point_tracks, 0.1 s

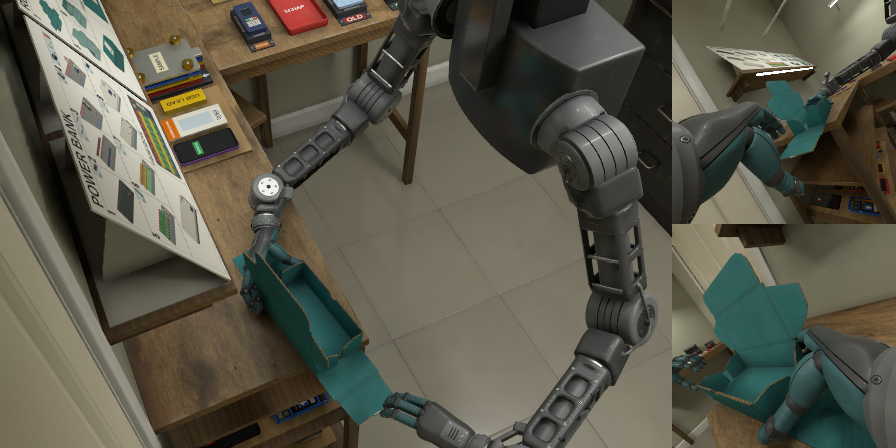R -104 136 1505, 58 81 -6, -71 46 -54, 96, tips 16 -22 117, 21 115 118, 4 116 120, -13 110 120. L 132 350 1335, -54 14 83, 66 69 31, 79, tips 15 0 125, 21 -94 125, 4 -94 126, -13 -95 122. Base. Camera 2110, 0 -60 -80
0: (250.0, 241.8, 1.512)
1: (304.5, 275.3, 1.536)
2: (262.2, 304.5, 1.473)
3: (0.016, -0.022, 0.117)
4: (0.021, 0.115, 0.118)
5: (0.004, 0.116, 0.120)
6: (-0.013, 0.110, 0.120)
10: (452.1, 421.9, 1.235)
11: (424.7, 432.9, 1.350)
12: (390.3, 399.4, 1.319)
13: (0.015, 0.000, 0.125)
14: (0.021, -0.094, 0.125)
15: (0.004, -0.094, 0.126)
16: (-0.013, -0.095, 0.122)
base: (0.000, 0.000, 0.000)

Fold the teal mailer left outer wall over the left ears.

0: (250.0, 241.8, 1.512)
1: (304.5, 275.3, 1.536)
2: (262.3, 304.5, 1.473)
3: (0.017, -0.022, 0.117)
6: (-0.013, 0.111, 0.119)
10: (455.5, 423.0, 1.234)
11: (427.5, 438.6, 1.345)
12: (393.6, 401.7, 1.319)
13: (0.015, 0.001, 0.125)
14: (0.021, -0.095, 0.125)
15: (0.004, -0.095, 0.126)
16: (-0.012, -0.095, 0.122)
